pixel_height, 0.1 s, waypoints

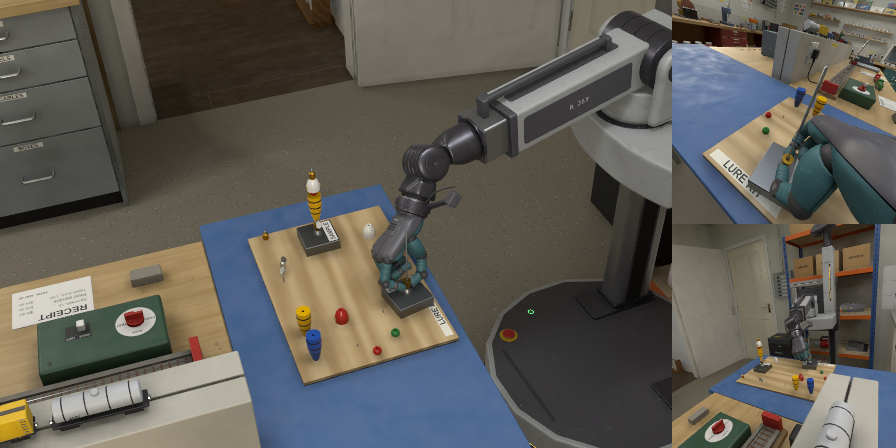R 58 1089 1139, 23 91 -35, -85 1 -53, 0, tips 18 35 104, 19 60 104, 7 33 76, -8 30 69, -17 31 61. Base. Camera 1126, -4 63 77, 100 7 0

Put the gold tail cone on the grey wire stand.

R407289037500501501501t500499500i500502500m500500499r500500500l501499500 B500500500
